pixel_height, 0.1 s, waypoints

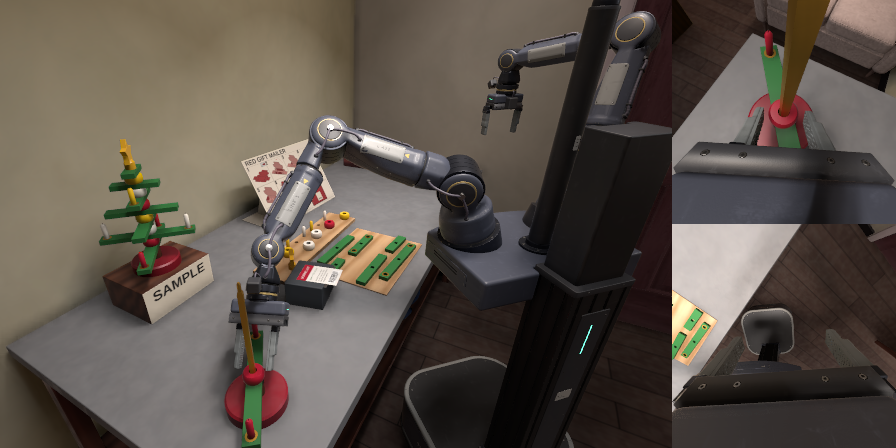R 570 279 1267, 0 100 0, 96 0 28, 110. L -168 561 501, -7 73 -68, -99 0 10, 53. Base. Camera 656, -1 45 89, 100 1 0

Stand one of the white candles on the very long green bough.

R498129376500500500500 L269331122502487500472 B500500500
